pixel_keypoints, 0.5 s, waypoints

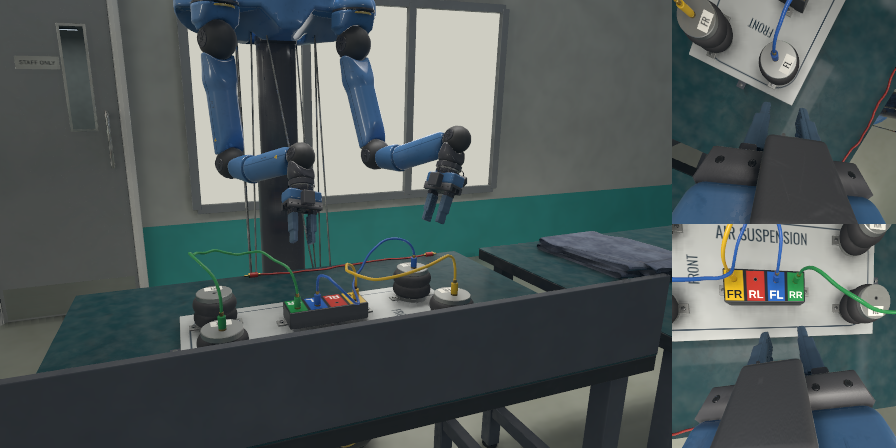R -84 36 1188, 4 96 -27, -87 -10 -48, 38. L 265 -17 1277, -29 95 -5, -57 -13 81, 38. Base. Camera 499, -1 -97 -24

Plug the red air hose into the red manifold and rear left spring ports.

R454436549454503574439498560 L590412558585472577598475577 B500500500
